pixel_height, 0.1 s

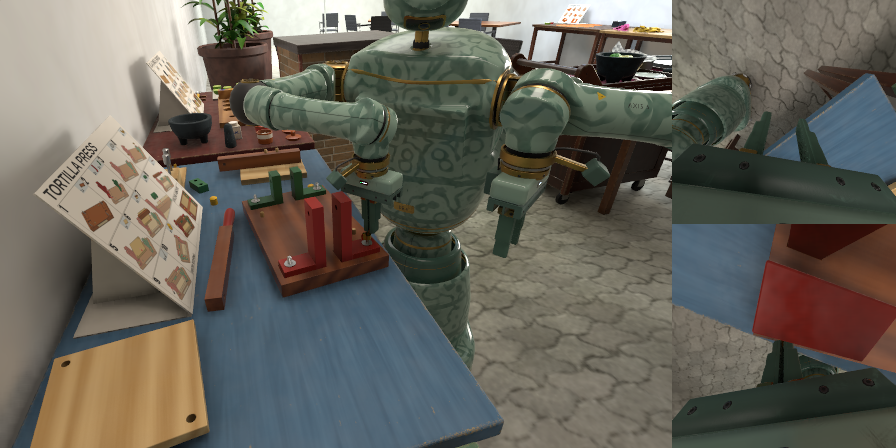R 59 403 670, 2 100 3, -80 0 60, 3. L 257 340 505, 0 100 0, -65 0 -76, 36. Base. Camera 483, -2 51 86, 100 3 0

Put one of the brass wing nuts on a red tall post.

R370227075500500500497 L506241143 B500500500
